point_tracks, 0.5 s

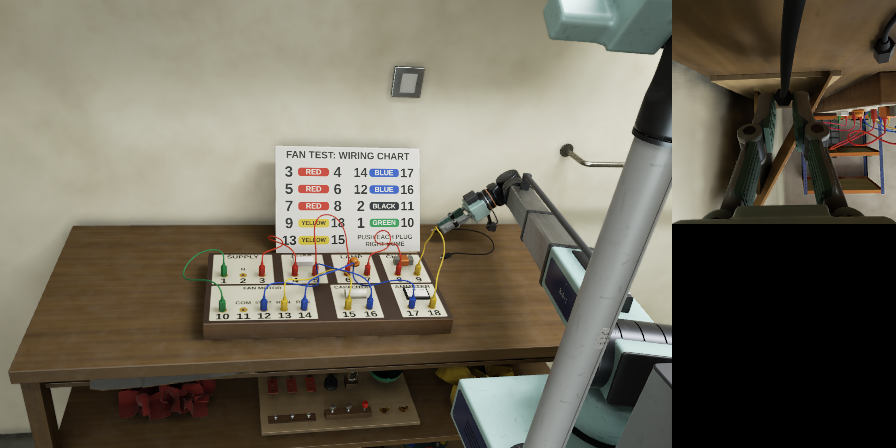R 323 6 1747, -84 52 16, 15 50 -86, 14. Base. Camera 884, 9 -87 -49
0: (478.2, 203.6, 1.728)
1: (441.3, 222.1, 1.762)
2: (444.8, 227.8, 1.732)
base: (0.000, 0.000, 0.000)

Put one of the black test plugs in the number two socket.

0: (479.7, 147.8, 1.625)
1: (450.7, 180.3, 1.665)
2: (453.9, 183.4, 1.648)
